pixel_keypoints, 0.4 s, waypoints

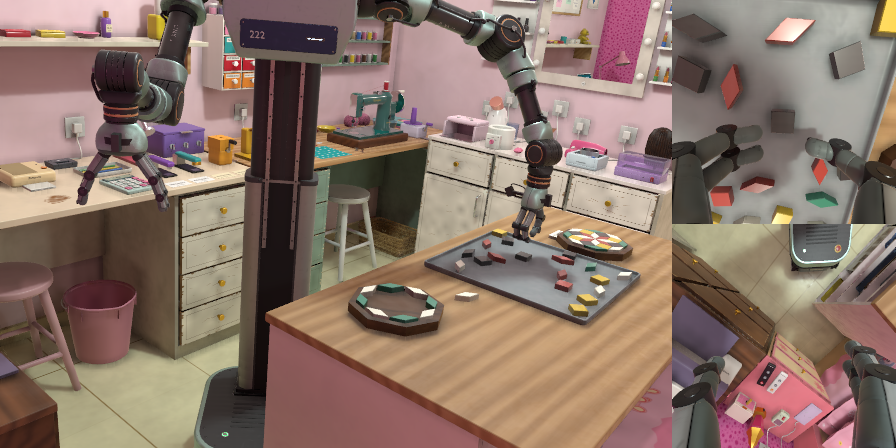R -395 -45 1202, -8 94 33, 100 6 8, 126, tips 0 -75 146, 12 74 147, -12 74 147. L 510 40 1724, -8 94 33, 65 -20 73, 40, tips 0 29 129, 12 -28 130, -12 -28 131. Base. Camera 629, 8 -94 -33

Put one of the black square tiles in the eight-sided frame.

R286368500248459500328466500 L693483508691541510680551507t500501501i500500500m500500500 B500500500
